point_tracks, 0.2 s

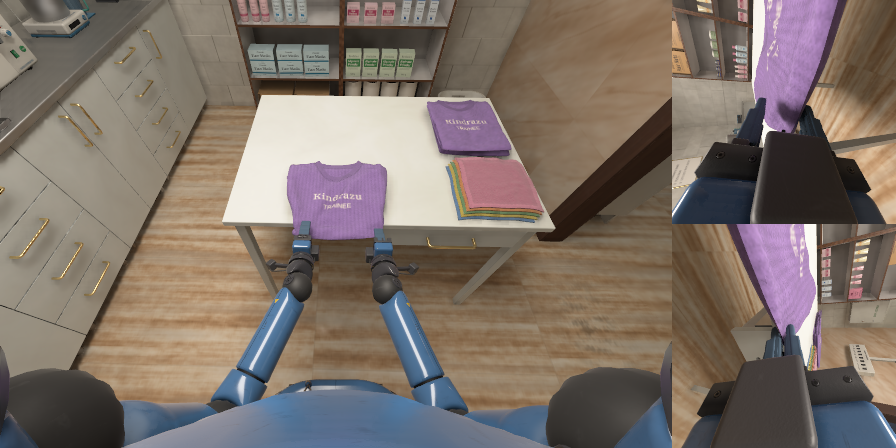R 133 32 888, 2 -60 80, 0 -80 -60, 8. L -93 25 887, 2 -61 80, -1 80 61, 50. Base. Head 0 55. Camera 1562, 0 -57 -82
0: (381.7, 260.1, 0.792)
1: (377.0, 236.6, 0.896)
2: (377.8, 229.8, 0.879)
10: (301.1, 257.8, 0.792)
11: (306.0, 239.4, 0.908)
12: (304.8, 222.1, 0.866)
base: (0.000, 0.000, 0.000)
head: (-0.002, 0.960)

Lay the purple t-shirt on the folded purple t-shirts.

0: (381.7, 260.2, 0.791)
1: (377.1, 236.2, 0.895)
2: (377.8, 230.2, 0.880)
10: (305.2, 257.1, 0.792)
11: (309.9, 239.2, 0.910)
12: (308.8, 221.1, 0.865)
